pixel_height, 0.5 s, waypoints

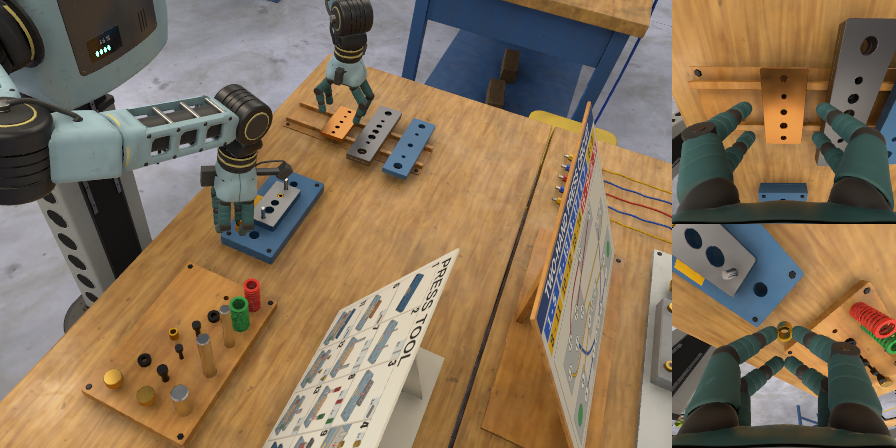R -131 703 619, -14 99 -7, 30 -3 -95, 12, tips 19 -13 131, 19 15 131, -19 8 128, -19 -8 128. L 69 741 1012, 0 100 0, 90 0 -43, 66, tips 19 41 131, 19 -41 132, -19 -41 131, -19 41 130. Camera 803, 5 74 67, 100 -7 0

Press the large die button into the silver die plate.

R260193087499480510488t500505498i500490497m500499500r500501500 L342108062500500500501t500500500i500500500m500500500r500500500
